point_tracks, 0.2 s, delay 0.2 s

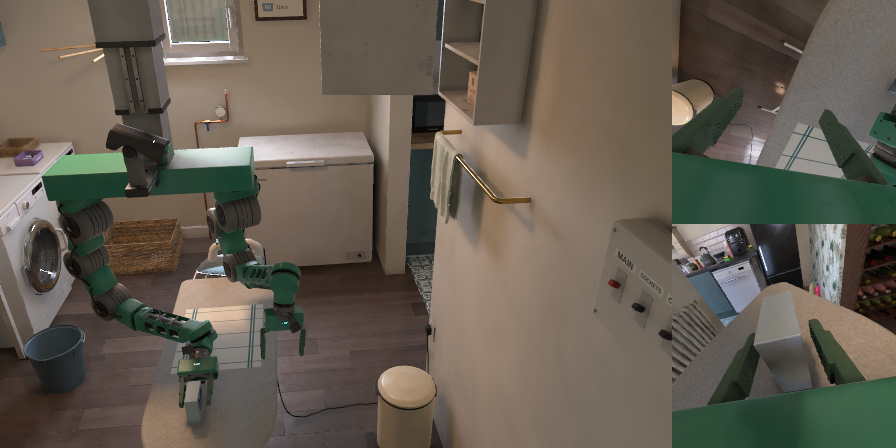R -391 496 1509, 11 62 -78, -99 7 -9, 62. L -160 384 1627, -6 94 32, -97 2 -25, 104. Base. Camera 2047, -2 -89 -45
0: (197.5, 366.4, 1.602)
1: (208.9, 400.7, 1.512)
2: (178.7, 403.6, 1.505)
10: (282.7, 315.7, 1.589)
11: (260.6, 353.1, 1.612)
12: (301.8, 349.8, 1.643)
base: (0.000, 0.000, 0.000)

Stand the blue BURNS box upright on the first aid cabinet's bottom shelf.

0: (197.5, 366.3, 1.602)
1: (202.3, 401.3, 1.511)
2: (185.3, 402.9, 1.507)
